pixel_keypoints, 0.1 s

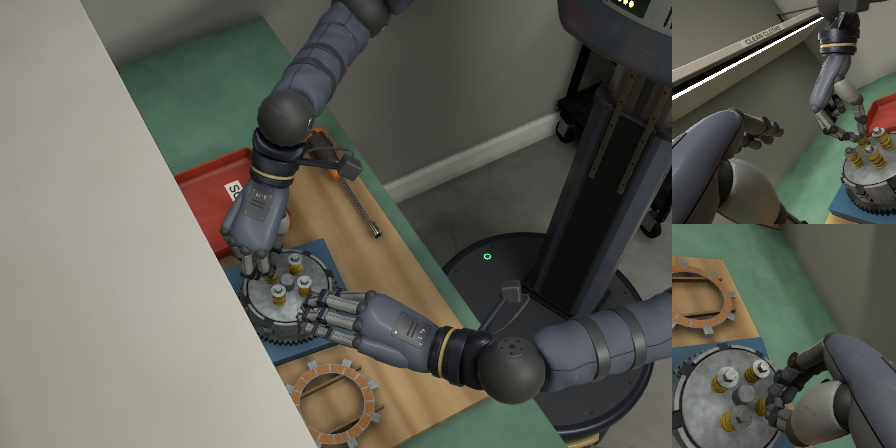R -96 56 1182, 0 56 83, -43 74 -51, 6, tips 17 36 124, 23 55 124, 6 58 125, -10 40 61, -21 40 55. L 15 129 1044, -56 23 79, 71 62 32, 96, tips 15 12 123, 21 -106 124, 4 -106 125, -13 -107 122, -28 -104 102. Base. Camera 1117, 0 -57 -82

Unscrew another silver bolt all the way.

R426487501432550500433568502t499513496i499497499m499493497r500500499l500500498 L571633500 B500500500
